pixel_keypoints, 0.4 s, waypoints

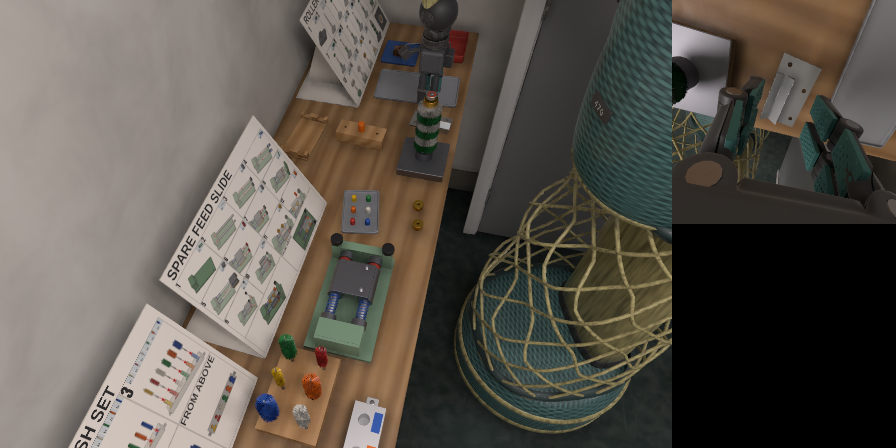R 244 -346 1339, 6 58 81, 29 -79 55, 49. Base. Camera 1021, -5 -58 -82

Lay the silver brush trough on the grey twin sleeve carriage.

R599276532590343531598318529
